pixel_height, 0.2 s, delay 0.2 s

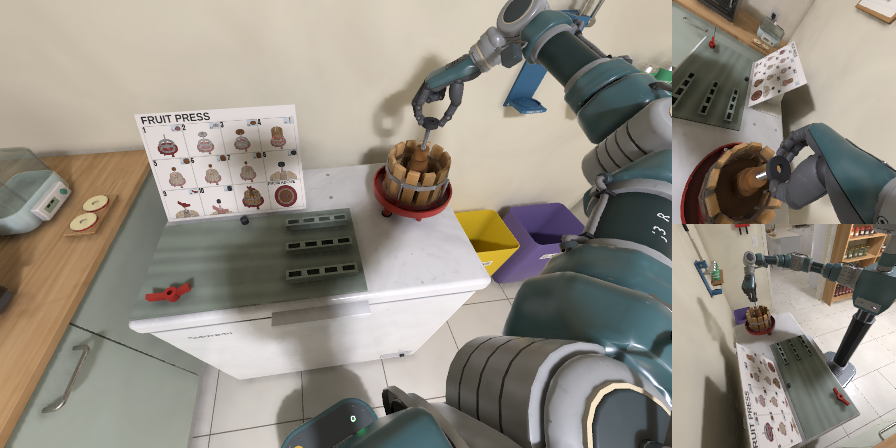R 230 315 584, -1 100 1, -95 -1 31, 32, tips 15 22 124, 24 70 125, 6 69 125, -10 42 56, -22 41 51. Base. Camera 596, 0 77 63, 100 0 0

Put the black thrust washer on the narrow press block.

R429124266501500501485t502521495i498488497m500490497r499500500l501499501
